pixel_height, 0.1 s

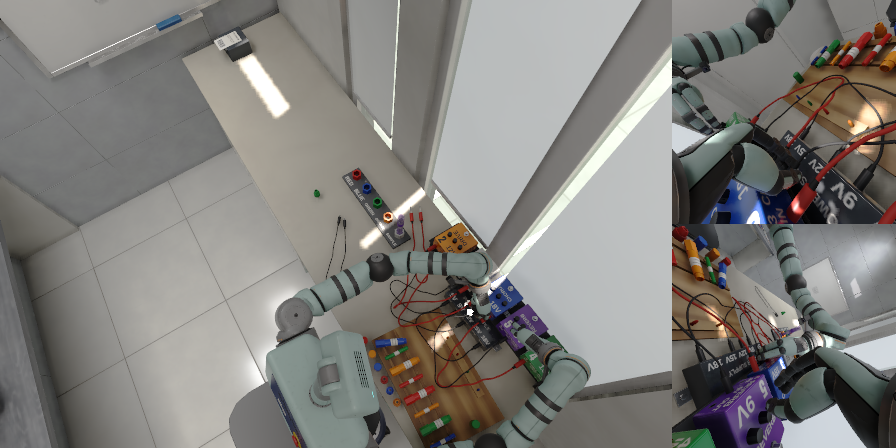R 431 1329 247, 10 92 37, -70 -20 69, 16, tips 13 25 104, 18 54 105, 4 54 105. L 334 1408 335, 0 100 1, -37 0 93, 5, tips 15 -29 104, 18 -46 106, 4 -48 105. Base. Camera 1509, -8 90 42, 100 8 0

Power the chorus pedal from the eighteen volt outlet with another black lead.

R519333180500500500501t500500500i500500501m500500500 L477310099500500500495t501477490i498517492m500508496 B500500500
